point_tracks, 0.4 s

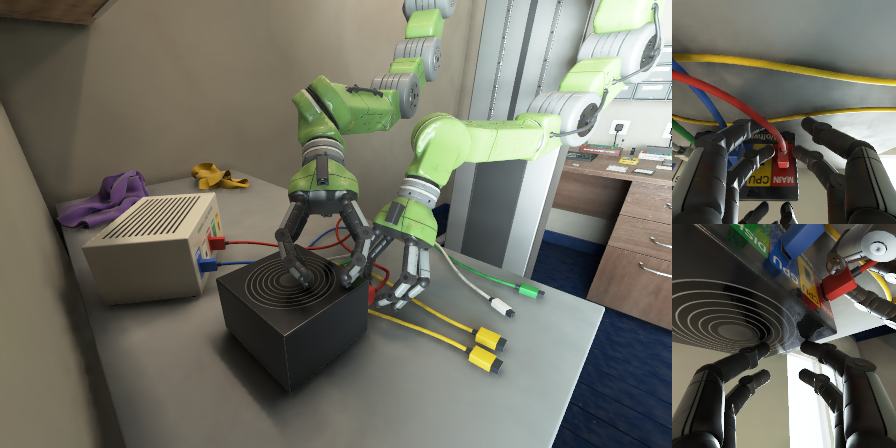R -13 61 372, 3 93 -36, 100 -3 1, 33, tips 18 -23 146, 18 26 145, -18 25 146, -18 -25 146. L 62 106 463, -39 92 -3, 70 27 -66, 36, tips 19 26 146, 18 -26 147, -18 -18 146, -18 18 147. Base. Camera 325, -2 -91 -41
0: (322.8, 185.9, 0.416)
1: (302.6, 274.0, 0.372)
2: (345.8, 272.8, 0.373)
3: (0.018, -0.023, 0.146)
4: (0.018, 0.026, 0.145)
5: (-0.018, 0.025, 0.146)
6: (-0.018, -0.025, 0.146)
10: (406.2, 219.7, 0.467)
11: (391.4, 300.8, 0.445)
12: (362.0, 285.1, 0.482)
13: (0.019, 0.026, 0.146)
14: (0.018, -0.026, 0.147)
15: (-0.018, -0.018, 0.146)
16: (-0.018, 0.018, 0.147)
base: (0.000, 0.000, 0.000)

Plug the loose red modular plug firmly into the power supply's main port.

0: (323.5, 195.2, 0.422)
1: (303.5, 283.1, 0.379)
2: (346.7, 281.8, 0.380)
3: (0.019, -0.025, 0.146)
4: (0.018, 0.025, 0.146)
5: (-0.018, 0.024, 0.146)
6: (-0.018, -0.024, 0.147)
10: (406.8, 214.1, 0.468)
11: (395.4, 295.2, 0.453)
12: (365.5, 280.2, 0.489)
